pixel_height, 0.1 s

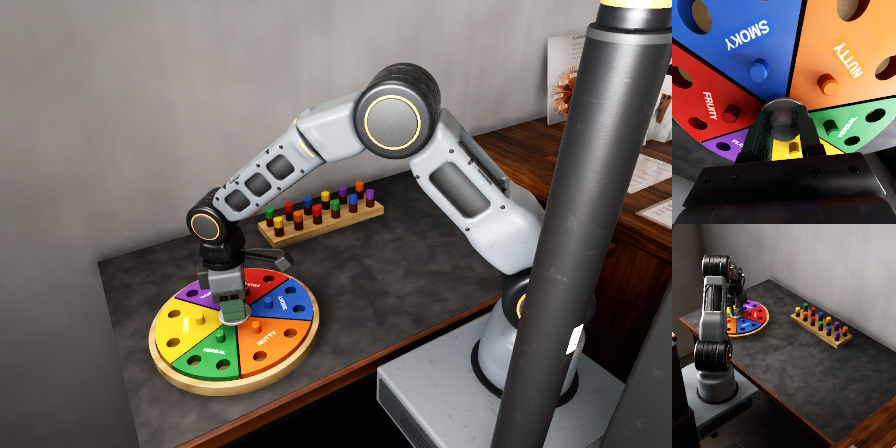R -200 569 645, 1 100 0, 19 0 -98, 31. Base. Camera 621, -2 53 85, 100 3 0

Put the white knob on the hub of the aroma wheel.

R233305052500523500511 B500500500
